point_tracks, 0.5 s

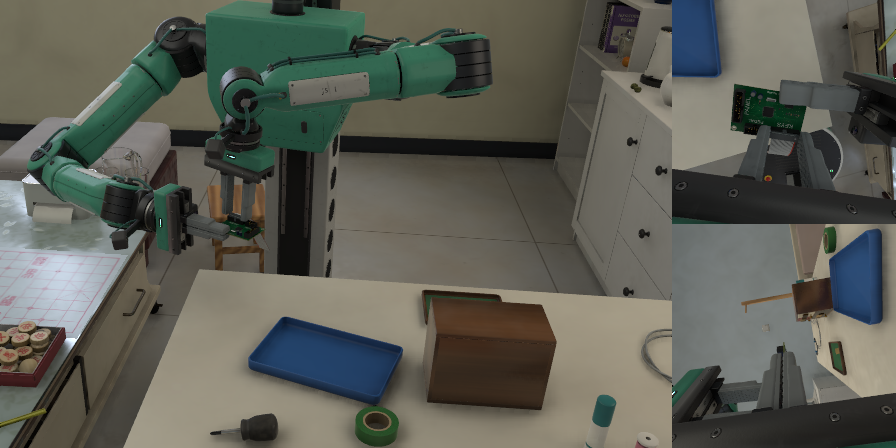R -195 13 1217, 90 23 -37, -5 90 43, 1. L -171 -25 1241, -11 88 46, -87 -31 39, 29. Camera 717, 5 -90 -44
0: (162.1, 214.8, 1.261)
1: (219.6, 225.4, 1.213)
2: (219.8, 236.4, 1.222)
10: (239.3, 143.8, 1.186)
11: (224.5, 204.5, 1.251)
12: (247.6, 213.1, 1.231)

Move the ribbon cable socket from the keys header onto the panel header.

0: (163.4, 216.2, 1.259)
1: (221.4, 226.5, 1.210)
2: (221.6, 237.4, 1.219)
10: (229.4, 140.5, 1.193)
11: (227.7, 205.8, 1.247)
12: (237.1, 208.2, 1.239)
